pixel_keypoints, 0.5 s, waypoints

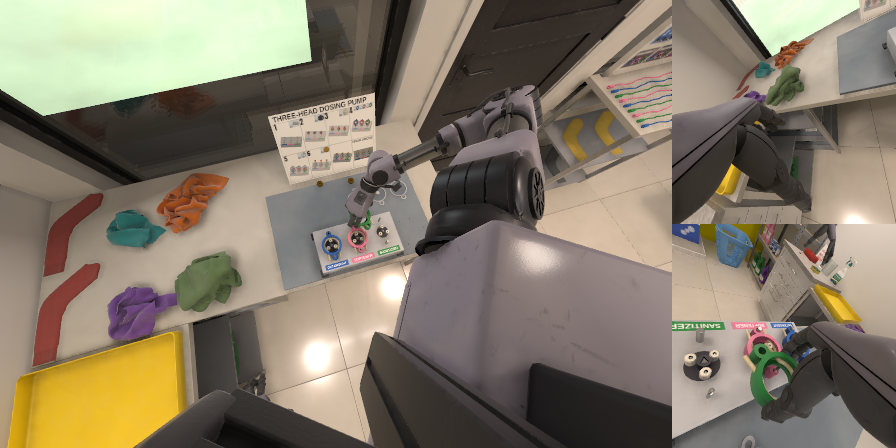R 90 -29 840, 0 31 95, -54 80 -26, 70, tips 15 2 125, 24 87 125, 5 87 125, -12 43 56, -28 40 51. L -164 459 596, 0 32 95, 78 60 -20, 96, tips 15 12 123, 26 -105 124, 5 -106 125, -16 -106 122, -40 -102 103. Base. Camera 1732, 0 -31 -95

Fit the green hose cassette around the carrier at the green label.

R526468500528475498518498503t502530498i499485499m500484497r500500500l500500500 L424790500 B504513451
